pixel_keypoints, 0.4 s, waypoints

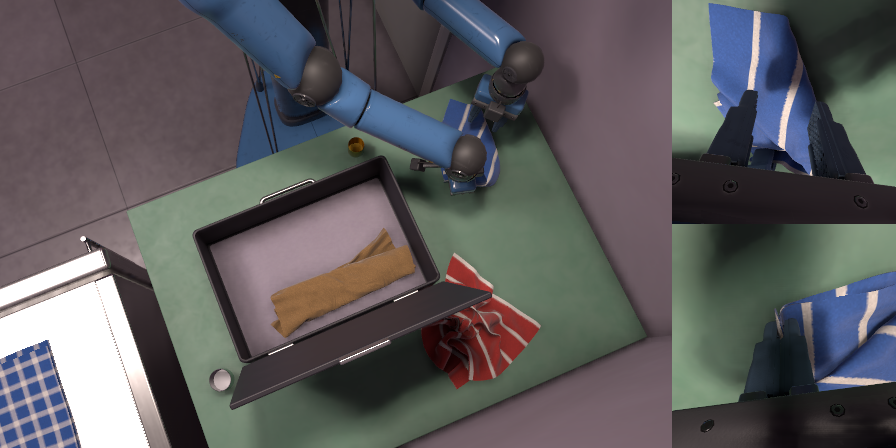R 264 -98 1379, 11 12 99, -12 -98 14, 4. L 320 -224 1346, -8 30 95, 93 38 -4, 45. Base. Camera 1339, 0 -22 -97

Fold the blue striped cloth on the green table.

R623415500619438500617427500 L638284518639330517614318519 B500500500
